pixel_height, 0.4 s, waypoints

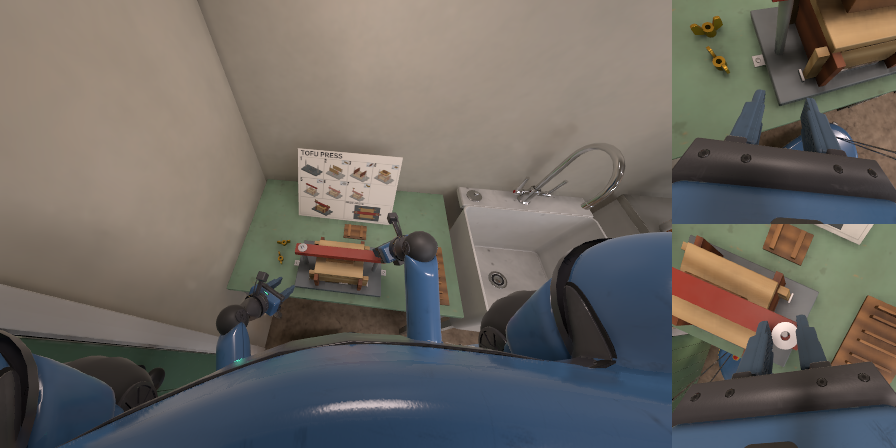R 151 672 321, -20 90 39, 89 0 45, 30. L -176 763 229, 37 70 60, 85 1 -53, 44. Base. Camera 870, 0 85 53, 100 0 0

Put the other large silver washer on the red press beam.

R380249196499500500470 L284285107 B500500500
